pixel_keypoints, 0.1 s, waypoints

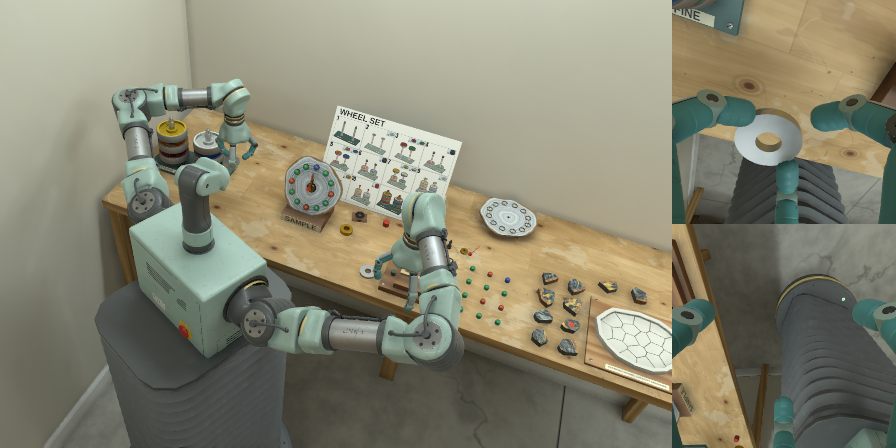R 158 142 1447, -10 71 70, -81 35 -47, 110, tips 0 -63 147, 54 31 147, -54 31 147. L -311 -197 1922, -9 71 70, 88 -27 39, 47, tips 0 30 135, 30 -13 135, -30 -14 136. Base. Camera 1409, 10 -71 -70

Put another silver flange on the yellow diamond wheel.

R576538500589573501544607499t500499500i501500500m500501500 L381332505390376504375383506t500500500i491501498m509502497 B500500500
